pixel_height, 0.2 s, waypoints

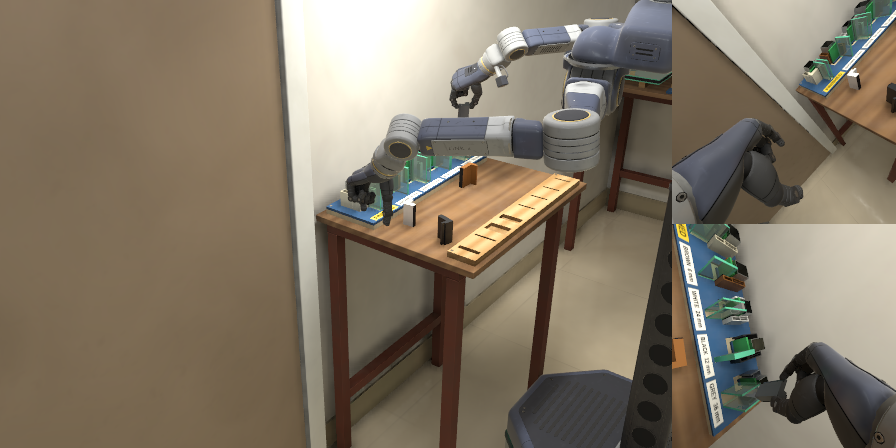R 342 680 2004, 5 90 44, -99 0 11, 15, tips 15 25 124, 15 65 125, 7 45 63, -10 42 56, -22 42 51. L 58 700 1382, 0 100 0, 56 0 -83, 43, tips 15 -7 125, 15 -86 125, 6 -43 74, -10 -40 66, -21 -39 59. Base. Camera 880, -2 46 89, 100 3 0

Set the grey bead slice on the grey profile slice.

R455105194505519499485t501519495i503482494m500500500r500500500l501500500 L374211180500500500501t500500500i499499501m500500500r500500500l500500499 B500500500
